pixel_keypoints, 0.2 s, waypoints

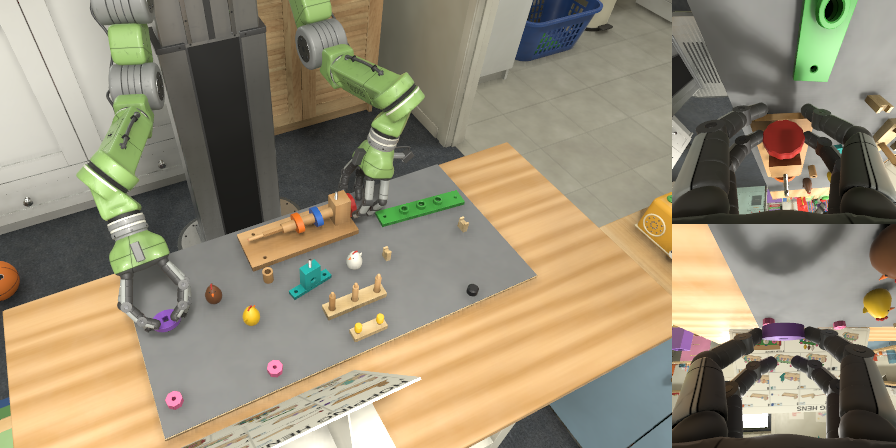R -288 158 882, 35 93 6, 88 -35 33, 43, tips 18 -30 147, 18 29 147, -18 16 144, -18 -16 143. L 46 -45 1131, -29 76 58, 40 65 -65, 36, tips 18 26 147, 18 -26 146, -18 -30 147, -18 30 147. Base. Camera 869, 2 -66 -75

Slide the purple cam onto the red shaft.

R320517487322625510350614498t500514496i500481495m500496498r500504499 L539398500527480498514454502t500500500i500500500m500540483r500460483 B500500500
